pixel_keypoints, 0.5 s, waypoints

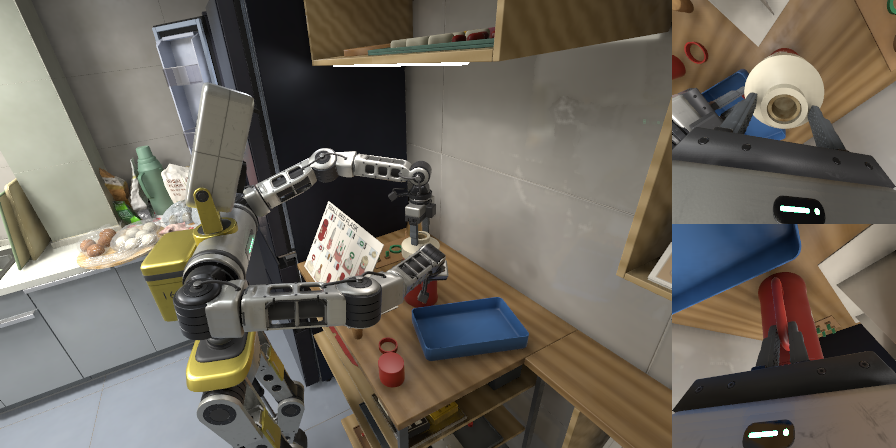R 272 173 1060, 15 41 90, -99 6 14, 14. L 269 37 1090, 12 88 45, 59 -43 68, 72. Base. Camera 1630, -12 -88 -46

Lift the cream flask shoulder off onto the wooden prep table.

R589565500590581501583582499 L582465500592506497573526503 B500500500
